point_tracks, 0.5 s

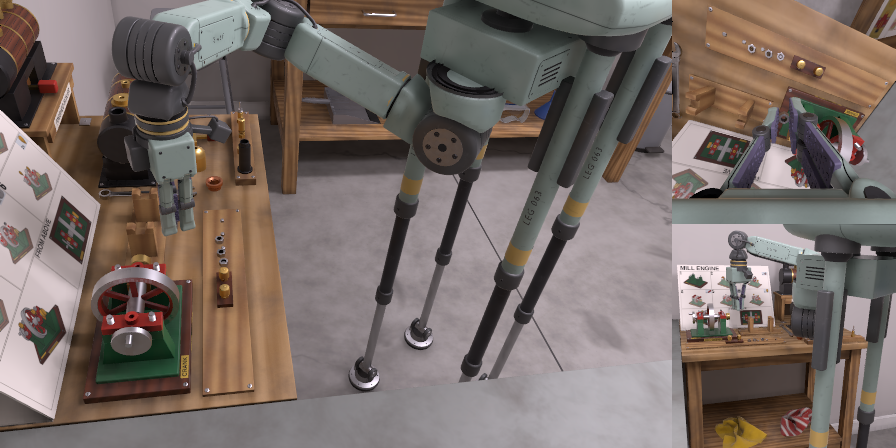R -229 -11 789, -9 75 65, 49 60 -63, 13. Base. Camera 666, 9 -75 -65
0: (164.8, 144.2, 0.711)
1: (170.6, 208.8, 0.799)
2: (177.7, 222.5, 0.779)
base: (0.000, 0.000, 0.000)

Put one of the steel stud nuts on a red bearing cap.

0: (142.9, 158.5, 0.662)
1: (147.0, 228.5, 0.745)
2: (163.4, 238.0, 0.734)
